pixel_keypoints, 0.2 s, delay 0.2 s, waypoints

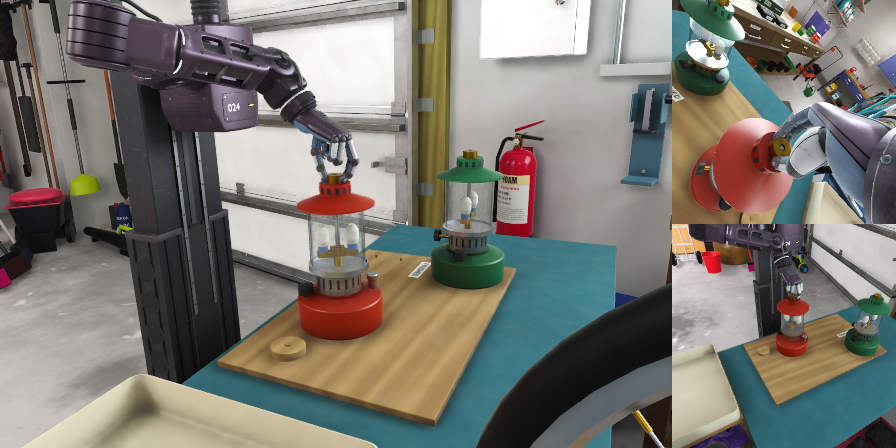R -2 -83 912, 5 96 27, 95 4 -30, 18, tips 8 23 104, 21 53 105, 6 55 105, -8 36 47, -18 35 43. Base. Camera 1281, -4 -96 -28

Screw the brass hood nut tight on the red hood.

R495321499491426497504427503t517530486i497485495m498486494r500500500l501500500 B500500500
